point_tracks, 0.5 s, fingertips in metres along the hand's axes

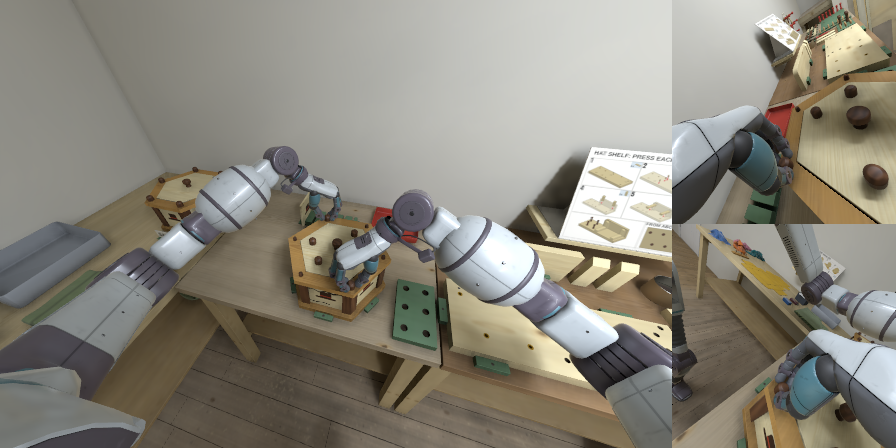R 41 154 593, -5 76 65, -99 4 -12, 12, tips 22 40 153, 34 74 154, 9 73 154. L -34 -30 804, 5 74 67, -97 20 -16, 11, tips 21 -42 152, 33 -75 154, 8 -73 154. Base. Head 12 41. Camera 681, 0 -75 -66
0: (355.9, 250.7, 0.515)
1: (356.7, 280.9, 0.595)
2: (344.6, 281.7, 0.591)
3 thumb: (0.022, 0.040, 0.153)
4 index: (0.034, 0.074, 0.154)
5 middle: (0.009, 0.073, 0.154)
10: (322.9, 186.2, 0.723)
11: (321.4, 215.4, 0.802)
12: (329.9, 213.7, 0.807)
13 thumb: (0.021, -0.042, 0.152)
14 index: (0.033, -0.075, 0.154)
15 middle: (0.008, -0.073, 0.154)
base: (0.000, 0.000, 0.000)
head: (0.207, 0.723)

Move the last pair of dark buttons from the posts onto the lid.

0: (356.1, 247.8, 0.509)
1: (354.5, 278.7, 0.589)
2: (347.1, 279.3, 0.587)
3 thumb: (0.024, 0.066, 0.144)
4 index: (0.032, 0.061, 0.149)
5 middle: (0.008, 0.061, 0.148)
10: (322.8, 184.1, 0.718)
11: (323.0, 213.4, 0.797)
12: (328.4, 212.3, 0.801)
13 thumb: (0.023, -0.058, 0.147)
14 index: (0.032, -0.066, 0.151)
15 middle: (0.008, -0.066, 0.151)
